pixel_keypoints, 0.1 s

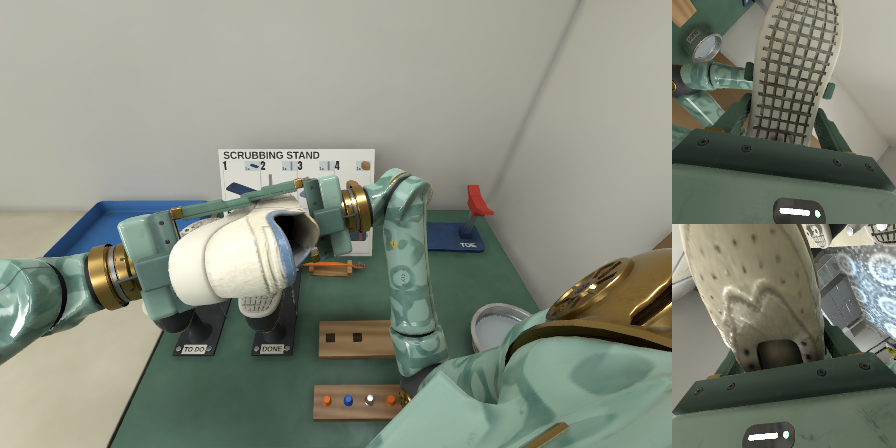R -106 10 395, -97 22 -10, 20 95 22, 88. L -111 20 357, 88 -25 40, -18 -96 -21, 83. Base. Head -38 42. Camera 1425, 0 -74 -67

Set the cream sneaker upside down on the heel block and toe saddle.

R507481498411441492435572504 L303566499403468502420571497 B500500500
